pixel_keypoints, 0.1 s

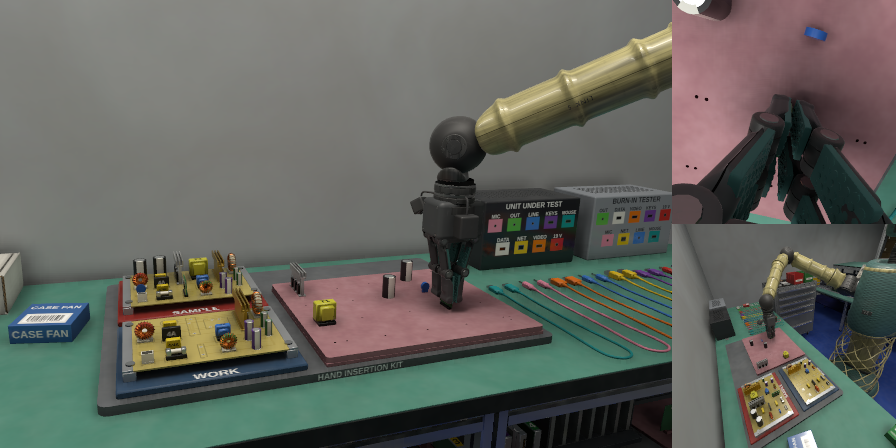R 179 104 888, -3 97 23, 94 -5 34, 3. Camera 359, 3 -97 -23

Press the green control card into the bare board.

R615481498604590499614588497
